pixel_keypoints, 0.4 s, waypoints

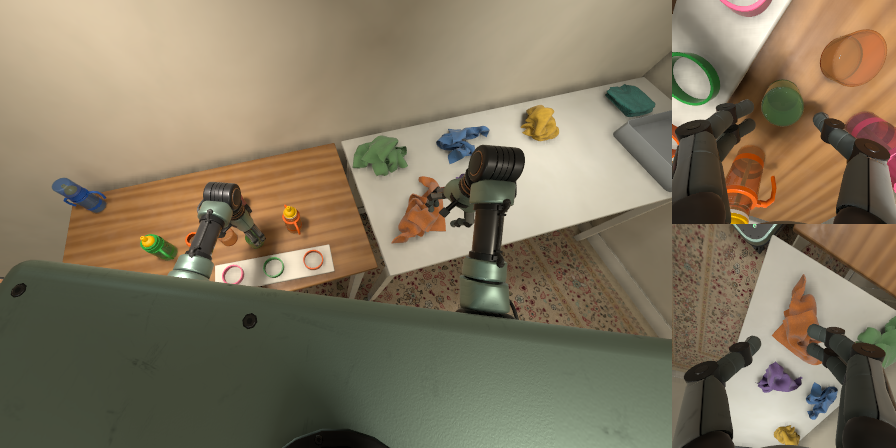R 295 -27 703, -1 36 93, -69 -68 25, 51, tips 0 -35 145, 12 33 146, -12 34 146. L -287 28 869, 0 42 91, -74 -61 29, 65, tips 0 42 145, 12 -41 146, -12 -40 146. Base. Camera 874, 0 -42 -91

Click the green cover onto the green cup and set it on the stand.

R628453500618499499595470502t500500500i500500500m500500500 L403490515406501515425527512t500501500i500500500m500500500 B500500500
